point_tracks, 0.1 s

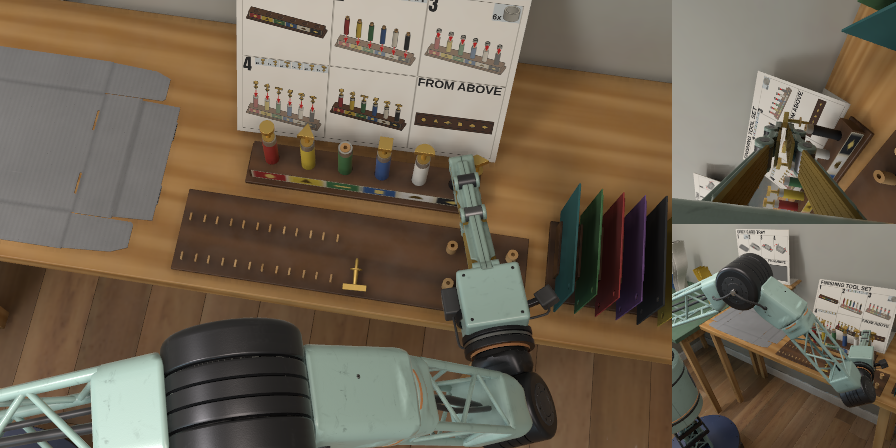R 179 -70 1220, -12 -90 42, 13 41 90, 8. Base. Camera 1278, 0 -35 -94
0: (478.4, 250.8, 1.169)
1: (462.4, 168.3, 1.208)
2: (462.3, 177.4, 1.233)
base: (0.000, 0.000, 0.000)

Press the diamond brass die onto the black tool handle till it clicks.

0: (471.2, 242.7, 1.178)
1: (457.1, 160.1, 1.212)
2: (455.7, 166.1, 1.231)
